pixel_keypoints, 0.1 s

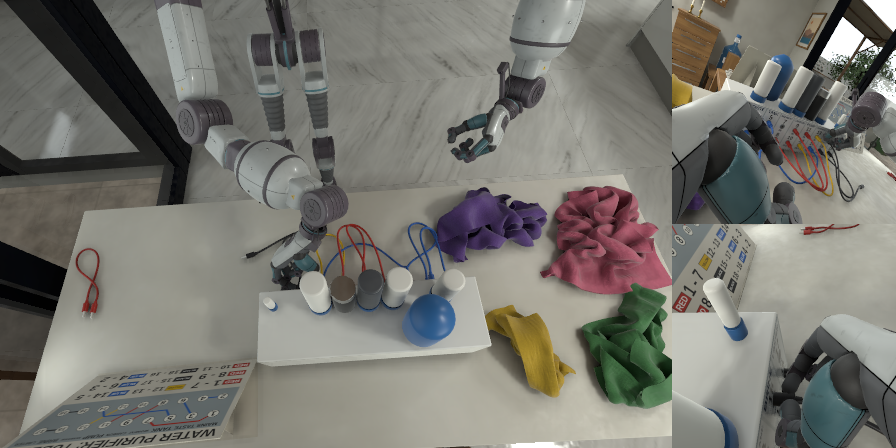R -90 166 900, 23 85 48, -94 7 33, 0, tips 20 46 133, 27 74 136, 9 56 78. L 306 -205 946, -87 32 38, -5 -81 58, 12, tips 25 -36 133, 26 -81 135, 9 -54 93. Base. Camera 970, -5 -43 -90

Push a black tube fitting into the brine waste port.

R451538501469595500460595502t501499500i500501500m500500499 L643355502596377506599392501i500500500m500500500 B500500500
